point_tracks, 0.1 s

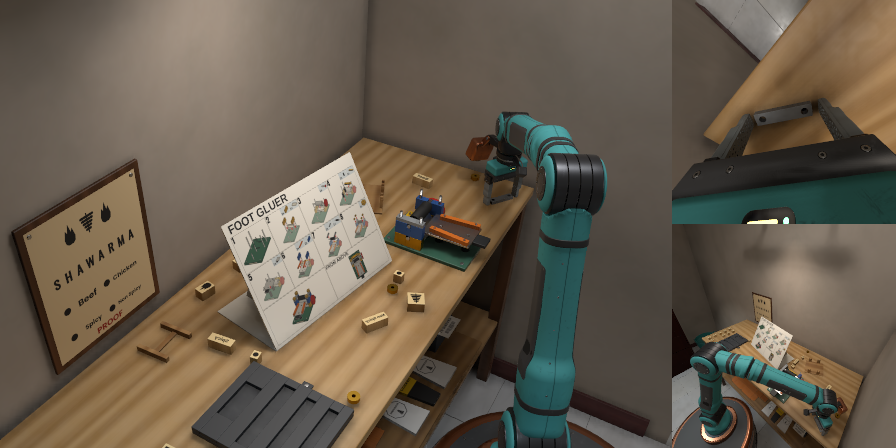R 478 -79 2010, -2 81 58, -90 25 -37, 91. Base. Camera 1110, 2 -81 -58
0: (506.7, 159.8, 1.940)
1: (515.4, 191.2, 2.031)
2: (484.4, 200.1, 1.990)
base: (0.000, 0.000, 0.000)

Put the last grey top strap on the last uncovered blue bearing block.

0: (507.0, 159.6, 1.940)
1: (512.0, 192.2, 2.025)
2: (488.4, 198.7, 1.995)
